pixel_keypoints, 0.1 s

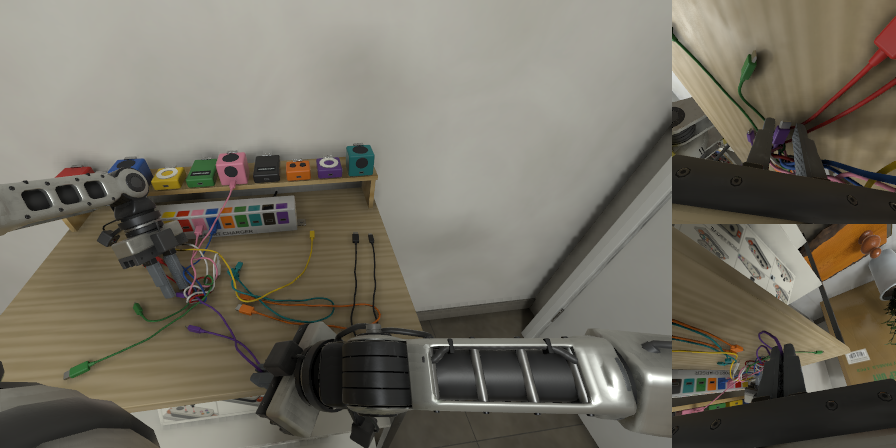R -102 212 412, -67 35 66, -36 62 -70, 2. L -317 125 581, 33 92 23, 32 -34 89, 23. Base. Head 25 42. Camera 506, 0 -74 -67

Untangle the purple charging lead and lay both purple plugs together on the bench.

R480722500430714497423733504 L312512491350585504330605496 B500500500
